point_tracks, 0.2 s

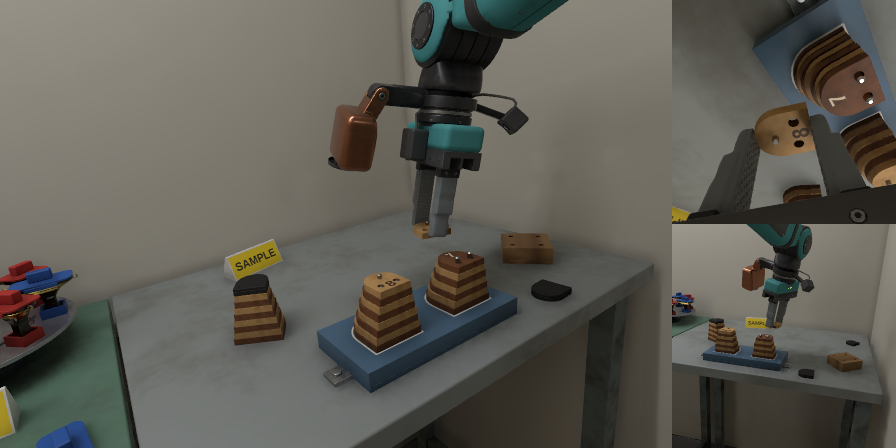R 119 -3 517, -8 97 25, 23 26 -94, 40. Camera 263, -11 -95 -28
0: (442.0, 124.0, 0.487)
1: (418.2, 215.0, 0.545)
2: (439.2, 227.0, 0.489)

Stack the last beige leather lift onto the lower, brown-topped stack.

0: (462.8, 121.4, 0.452)
1: (436.1, 222.9, 0.495)
2: (466.6, 231.3, 0.453)
